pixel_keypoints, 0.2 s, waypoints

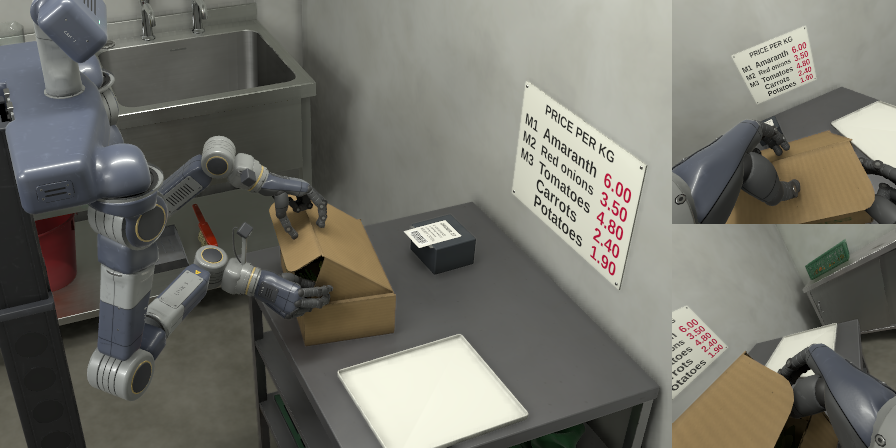R -25 136 1815, 82 5 57, 49 46 -74, 1, tips 15 38 124, 24 54 125, 6 53 125, -10 43 56, -22 42 51. L -61 6 1857, 34 89 32, -90 41 -18, 45, tips 15 -17 125, 23 -76 125, 6 -76 125, -10 -41 66, -21 -40 59. Base. Camera 1247, 0 -84 -55

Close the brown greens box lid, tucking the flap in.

R437597501484592502490602500t500497500i500504500m500504500r500499500l500500500 L450426500455513500485492501t500500500i500500500m500500500l499500499 B500500500
